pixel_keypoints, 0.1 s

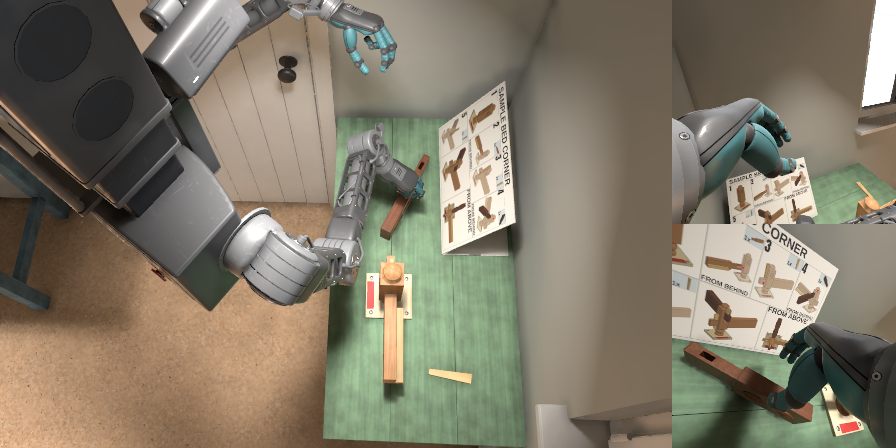R 190 -103 1689, 8 33 94, 88 41 -22, 58, tips 15 10 124, 24 83 125, 6 84 125, -10 40 66. L 81 -332 1270, 31 82 48, -90 9 42, 27, tips 15 -26 124, 24 -67 125, 6 -68 125, -10 -40 66. Base. Camera 2442, -4 -37 -93

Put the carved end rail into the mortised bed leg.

R568423511556441510578456512i500500500m500500500r500500500 L521180500528267499546261501t500500500i501499501m500500500r500500500
